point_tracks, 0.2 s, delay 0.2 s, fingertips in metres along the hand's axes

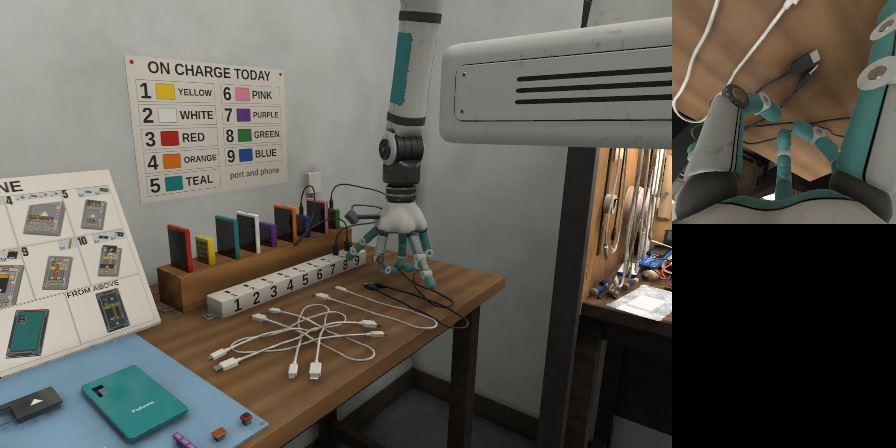R 130 99 926, 1 97 23, 78 -15 61, 21, tips 0 -19 133, 113 -36 129, 11 15 133, -10 15 132, -113 -37 129. Base. Camera 354, -1 -97 -23
0: (399.2, 213.8, 0.899)
1: (391.1, 272.9, 0.914)
2: (404.7, 268.6, 0.939)
3 thumb: (0.000, -0.019, 0.133)
4 index: (0.113, -0.036, 0.129)
5 middle: (0.011, 0.015, 0.133)
6 ring: (-0.010, 0.015, 0.132)
7 little: (-0.113, -0.037, 0.129)
base: (0.000, 0.000, 0.000)

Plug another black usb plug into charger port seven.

0: (398.7, 232.6, 0.907)
1: (390.6, 290.8, 0.922)
2: (404.1, 286.1, 0.947)
3 thumb: (0.000, -0.018, 0.133)
6 ring: (-0.011, 0.014, 0.132)
